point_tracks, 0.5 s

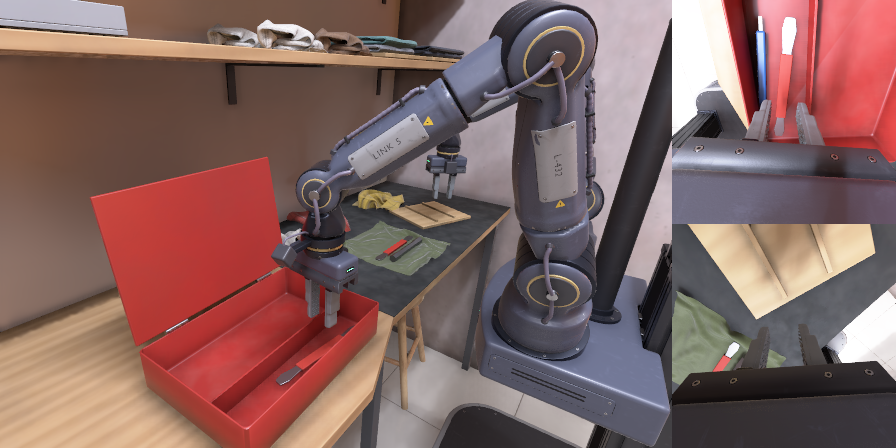R 334 -93 1192, -2 93 37, 99 -2 10, 34. L -24 152 639, -3 93 38, -74 -27 62, 30. Base. Camera 471, 2 -93 -38
0: (446.2, 155.5, 1.147)
1: (432.7, 193.5, 1.189)
2: (449.5, 193.3, 1.195)
10: (321.9, 248.8, 0.594)
11: (310.6, 306.9, 0.655)
12: (332.0, 319.2, 0.624)
base: (0.000, 0.000, 0.000)

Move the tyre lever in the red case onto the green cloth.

10: (322.0, 276.7, 0.612)
11: (311.6, 331.0, 0.671)
12: (331.1, 343.4, 0.642)
